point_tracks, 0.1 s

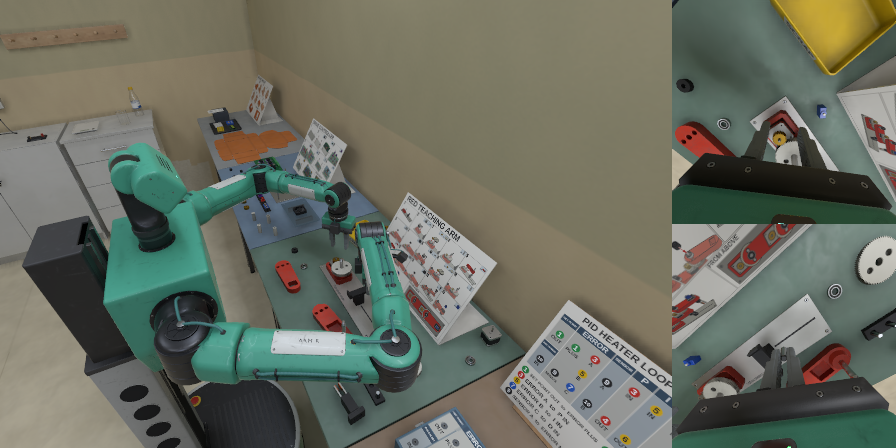R 104 201 1094, 4 82 57, -5 57 -82, 9. L 14 73 1296, 4 81 58, 93 18 -32, 41. Base. Camera 1713, -4 -81 -58
0: (369.3, 258.4, 1.026)
1: (368.6, 284.7, 1.106)
2: (368.9, 291.5, 1.082)
10: (337.5, 216.0, 1.226)
11: (346.5, 244.7, 1.286)
12: (331.0, 241.5, 1.305)
base: (0.000, 0.000, 0.000)

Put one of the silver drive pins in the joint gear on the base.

0: (363.7, 246.8, 1.067)
1: (363.4, 273.9, 1.145)
2: (364.1, 278.2, 1.128)
10: (327.3, 210.0, 1.252)
11: (336.6, 238.4, 1.312)
12: (321.6, 235.3, 1.332)
